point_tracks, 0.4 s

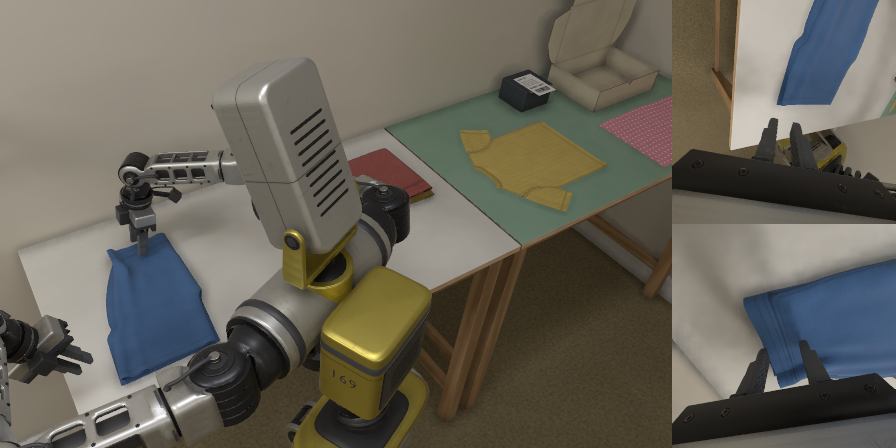R -464 46 1503, -16 78 61, 54 58 -61, 42. L -467 254 1166, 44 42 79, 72 -69 -4, 18. Base. Camera 1100, 4 -74 -67
0: (136.2, 201.7, 1.430)
1: (133.2, 234.6, 1.521)
2: (142.4, 250.5, 1.484)
10: (24.7, 344.5, 1.070)
11: (86.6, 354.8, 1.165)
12: (71.7, 369.2, 1.166)
base: (0.000, 0.000, 0.000)

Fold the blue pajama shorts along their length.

0: (137.0, 203.9, 1.433)
1: (133.9, 236.6, 1.525)
2: (143.2, 252.5, 1.487)
